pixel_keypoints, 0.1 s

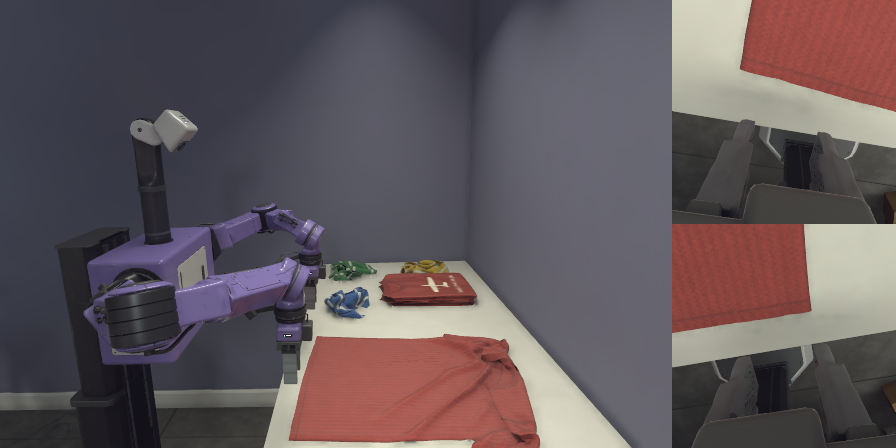R -95 319 957, 1 98 21, -3 21 -98, 44. L -76 237 1341, 1 98 21, -3 21 -98, 44. Base. Camera 1456, -3 -98 -21

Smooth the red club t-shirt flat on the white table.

R443674495447739491444762497 L469574525469634529471624521 B500500500
